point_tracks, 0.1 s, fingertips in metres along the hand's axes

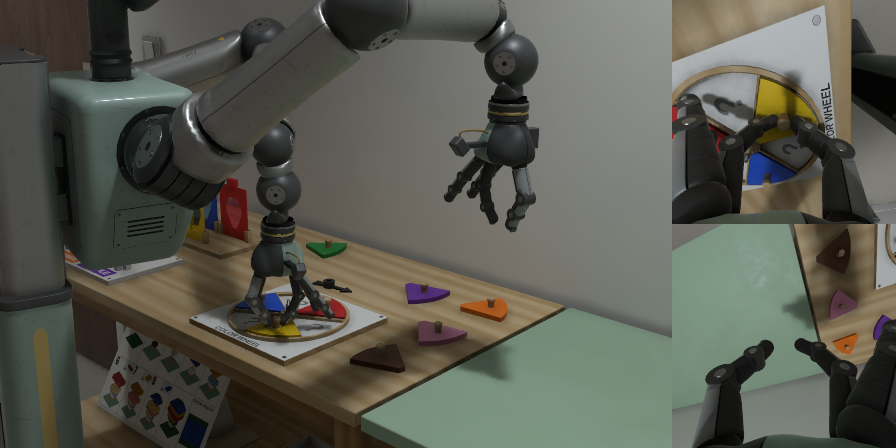R 251 -11 1371, 0 96 29, -51 -25 82, 24, tips 0 -21 145, 23 102 130, 0 20 147, -23 102 130. L -106 164 1596, -4 95 30, -91 9 -40, 10, tips 0 14 145, 23 -94 137, 0 -13 147, -23 -87 140. Base. Camera 664, 0 -96 -29
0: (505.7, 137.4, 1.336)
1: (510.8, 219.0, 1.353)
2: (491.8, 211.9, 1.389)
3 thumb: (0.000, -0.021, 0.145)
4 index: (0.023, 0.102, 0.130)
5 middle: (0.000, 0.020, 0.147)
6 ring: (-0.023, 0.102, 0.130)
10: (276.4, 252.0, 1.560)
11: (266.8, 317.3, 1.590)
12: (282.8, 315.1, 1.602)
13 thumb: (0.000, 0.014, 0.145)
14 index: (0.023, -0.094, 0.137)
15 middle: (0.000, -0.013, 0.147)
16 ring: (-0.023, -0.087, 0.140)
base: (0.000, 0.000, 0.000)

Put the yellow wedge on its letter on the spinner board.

0: (505.5, 137.3, 1.336)
1: (510.8, 218.9, 1.353)
2: (491.7, 211.9, 1.389)
3 thumb: (0.000, -0.022, 0.145)
4 index: (0.023, 0.102, 0.129)
6 ring: (-0.023, 0.102, 0.129)
10: (276.7, 251.8, 1.559)
11: (269.7, 316.8, 1.592)
12: (280.3, 315.3, 1.600)
13 thumb: (0.000, 0.011, 0.144)
14 index: (0.023, -0.093, 0.136)
15 middle: (0.000, -0.008, 0.146)
